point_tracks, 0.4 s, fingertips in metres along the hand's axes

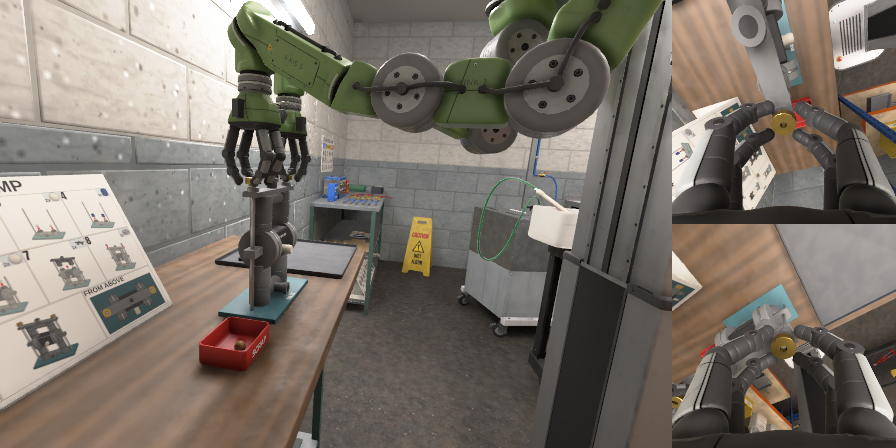R -120 -118 820, -6 98 18, 63 -10 77, 21, tips 19 -18 146, 18 19 146, -18 18 146, -18 -18 147. L -154 -86 635, -6 98 18, 87 14 -47, 21, tips 19 19 147, 18 -19 146, -18 -19 146, -18 19 146. Base. Camera 318, 6 -98 -18
0: (287.0, 123.0, 0.798)
1: (279.1, 174.3, 0.804)
2: (291.7, 174.4, 0.835)
3 thumb: (0.019, -0.018, 0.146)
4 index: (0.018, 0.019, 0.146)
5 middle: (-0.018, 0.018, 0.146)
6 ring: (-0.018, -0.018, 0.147)
10: (253.7, 110.4, 0.614)
11: (261.2, 177.8, 0.625)
12: (244.5, 176.2, 0.645)
13 thumb: (0.019, 0.019, 0.147)
14 index: (0.018, -0.019, 0.146)
15 middle: (-0.018, -0.019, 0.146)
16 ring: (-0.018, 0.019, 0.146)
base: (0.000, 0.000, 0.000)

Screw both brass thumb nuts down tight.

0: (286.8, 123.0, 0.797)
1: (285.5, 174.8, 0.799)
2: (285.3, 174.0, 0.839)
6 ring: (-0.018, -0.019, 0.147)
10: (253.3, 110.2, 0.613)
11: (263.7, 177.3, 0.642)
12: (241.1, 176.4, 0.628)
13 thumb: (0.019, 0.019, 0.146)
14 index: (0.018, -0.019, 0.147)
16 ring: (-0.018, 0.020, 0.146)
